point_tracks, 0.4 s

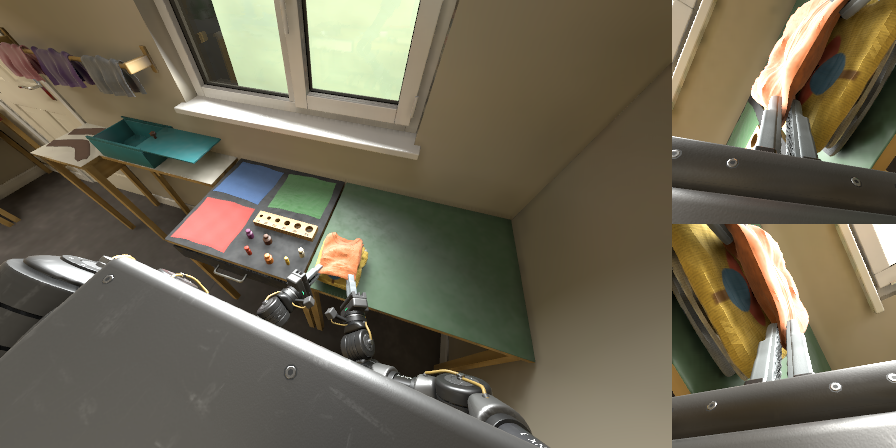R 48 190 768, -6 -72 69, 32 -67 -67, 7. L -59 160 790, 60 -50 62, 16 84 52, 7. Base. Head 22 53. Camera 820, 0 -60 -80
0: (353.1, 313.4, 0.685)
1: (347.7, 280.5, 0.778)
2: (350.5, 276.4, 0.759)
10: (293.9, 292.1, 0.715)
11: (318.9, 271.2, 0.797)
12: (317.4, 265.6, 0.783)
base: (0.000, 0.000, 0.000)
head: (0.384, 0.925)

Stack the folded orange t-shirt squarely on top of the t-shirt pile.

0: (352.9, 314.1, 0.684)
1: (347.6, 281.0, 0.777)
2: (350.4, 277.1, 0.759)
10: (293.5, 292.3, 0.716)
11: (318.6, 271.1, 0.797)
12: (317.2, 266.0, 0.784)
head: (0.382, 0.925)
